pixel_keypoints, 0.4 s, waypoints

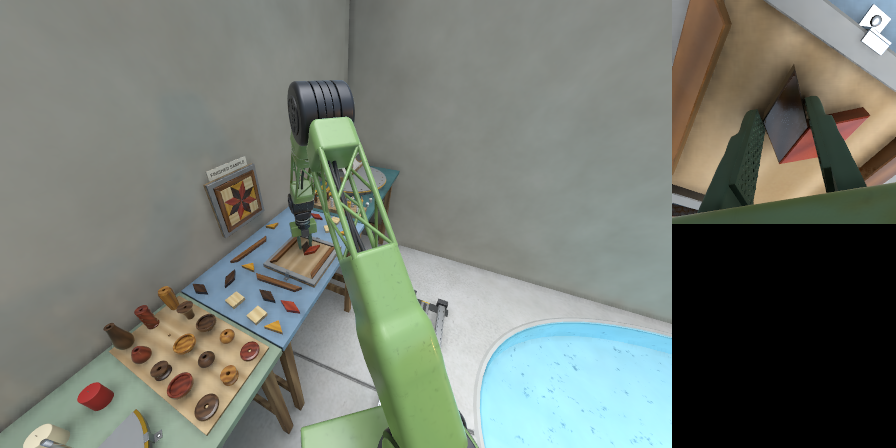R -144 107 1053, 0 81 58, 94 -19 27, 38. Base. Head -12 36. Camera 721, 0 -81 -58

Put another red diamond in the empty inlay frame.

R466498496463530496475526496 B500500500 E501500
